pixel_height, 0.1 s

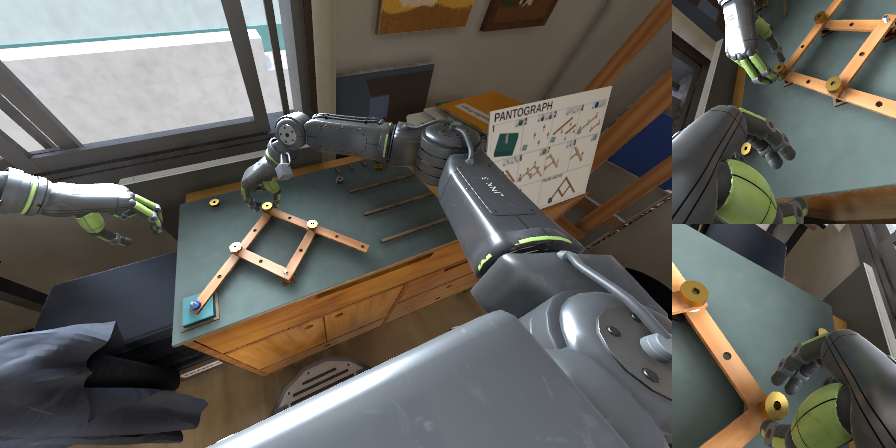R -188 436 420, 0 100 -1, -100 0 -7, 32, tips 15 24 125, 24 71 126, 6 70 125, -10 40 66, -21 39 59. L -395 366 269, 0 100 0, -75 0 -66, 36, tips 14 -22 124, 23 -73 126, 6 -72 125, -10 -40 66, -21 -39 60. Base. Head -21 51. Camera 499, 0 78 63, 100 0 0

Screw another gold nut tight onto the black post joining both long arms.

R265204061500458500501t500500500i500501500m500500501r500500500l500501499 L139233133t500500500i500500500m500500500r500500500l500500500 B500500500 E501500
